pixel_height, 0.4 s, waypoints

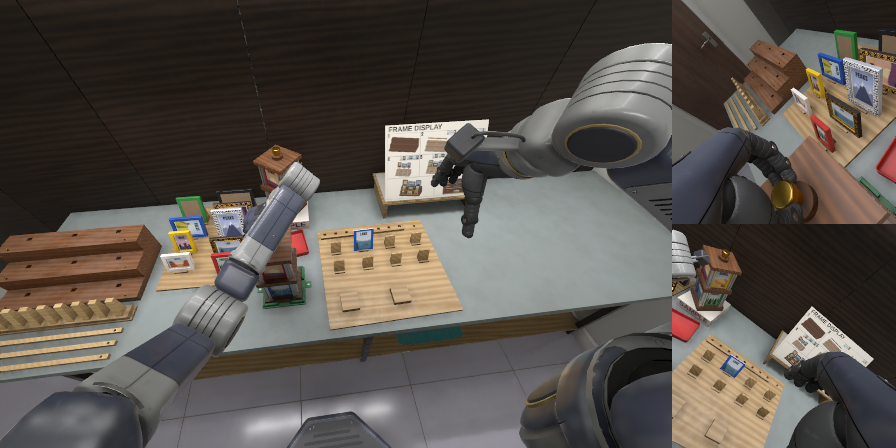R 192 302 312, 0 100 0, -12 0 99, 96, tips 15 -12 123, 21 106 124, 4 106 125, -13 107 122, -28 104 102. L -191 563 454, -1 100 0, 100 1 -9, 21, tips 16 -31 124, 24 -65 124, 6 -69 125, -10 -44 55, -22 -42 50. Base. Head -7 48. Camera 870, 0 75 66, 100 0 0

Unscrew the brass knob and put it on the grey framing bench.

R451202568 L266234306500559499505t500503500i500497500m500497500r500501500l501500500 B500500500
